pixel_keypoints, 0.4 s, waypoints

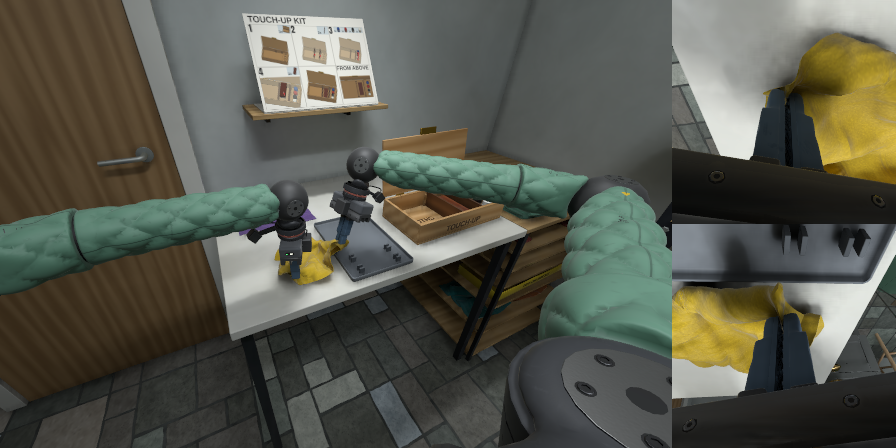R 14 41 746, -27 91 31, 66 41 -63, 2. L -103 124 695, 0 84 54, -5 -54 84, 2. Base. Head -35 32. Camera 521, 0 -84 -54

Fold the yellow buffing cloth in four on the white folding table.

R505447464495508476499511483 L438486467444544466443550474 B500500500 E501500
